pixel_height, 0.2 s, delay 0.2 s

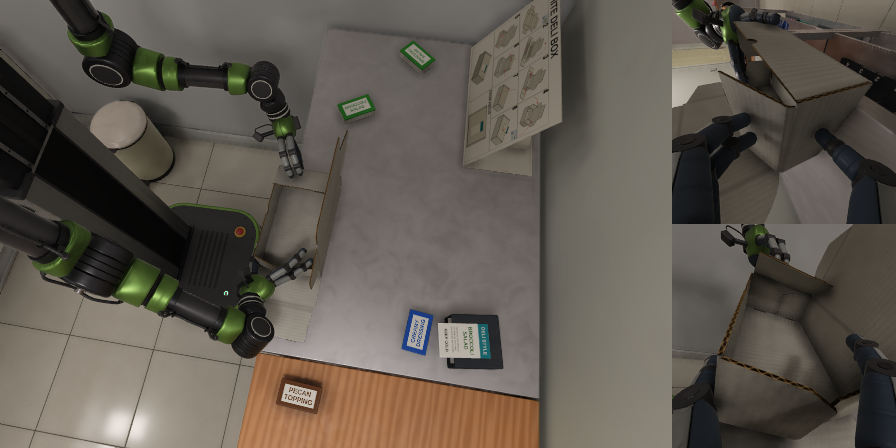R -161 1034 298, 44 22 87, 83 -45 -31, 126, tips 0 -77 145, 12 74 146, -12 93 136. L -119 999 507, 29 42 -86, 9 88 46, 67, tips 0 43 145, 12 -44 146, -12 -37 147. Base. Camera 1084, -2 94 34, 100 2 0

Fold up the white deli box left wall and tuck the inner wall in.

R279250043504500506500t500502501i500500500m500483509 L297175071536504495466t500482498i500517498m500510498 B500500500
